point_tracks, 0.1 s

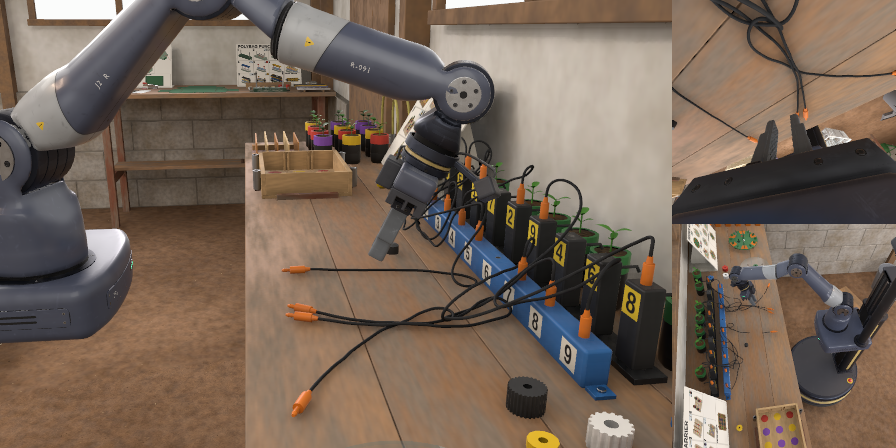R 59 29 833, -42 84 35, -19 29 -94, 21. Base. Camera 373, 0 -96 -30
0: (422.1, 165.8, 0.791)
1: (381.7, 240.3, 0.852)
2: (377.7, 250.4, 0.814)
base: (0.000, 0.000, 0.000)

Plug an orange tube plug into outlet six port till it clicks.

0: (415.5, 193.5, 0.782)
1: (364.3, 258.9, 0.846)
2: (358.2, 269.9, 0.808)
